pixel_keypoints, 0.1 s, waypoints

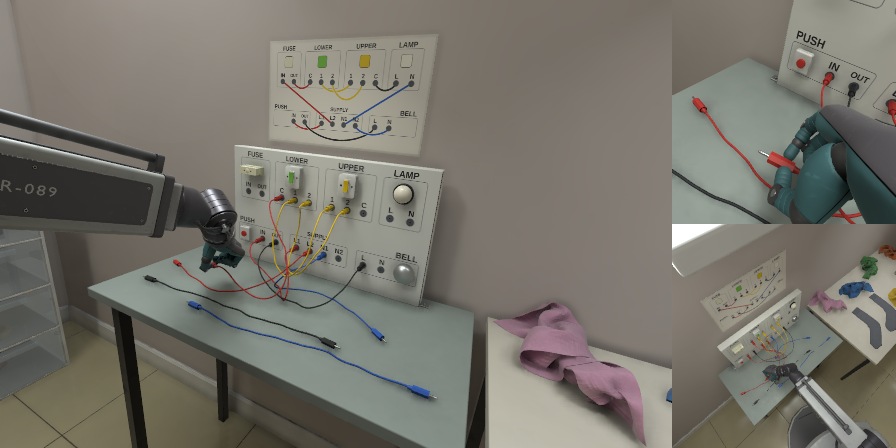R -311 112 765, -48 82 31, 29 -19 94, 0, tips 17 38 104, 18 62 104, 7 33 72, -8 29 66, -17 31 58. Base. Camera 1191, 8 -95 -29

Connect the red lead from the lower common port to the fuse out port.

R399472523384530542392527546t501505497i501496498m500500501r500500499l501500501 B500500500
